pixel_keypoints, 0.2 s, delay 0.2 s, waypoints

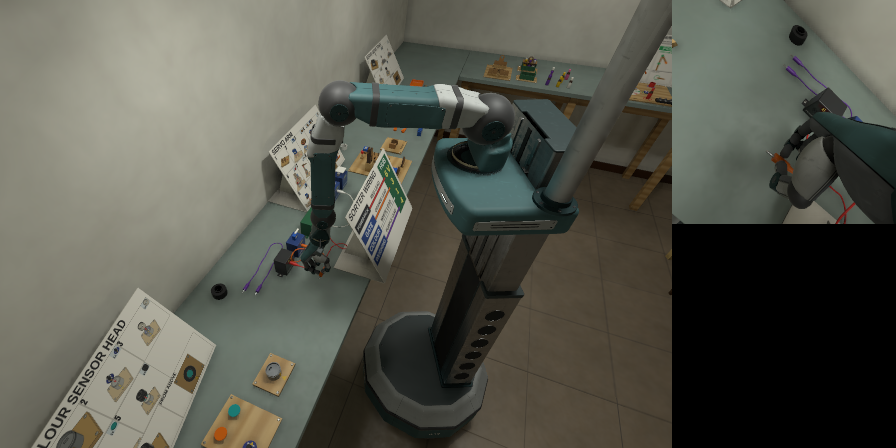R -46 165 1227, 44 78 45, -82 14 55, 1, tips 17 35 107, 19 56 108, 7 46 62. Base. Camera 1043, 0 -72 -70

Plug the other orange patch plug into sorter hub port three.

R473485578487532555485531553t503523485i504480485m500500500 B500500500
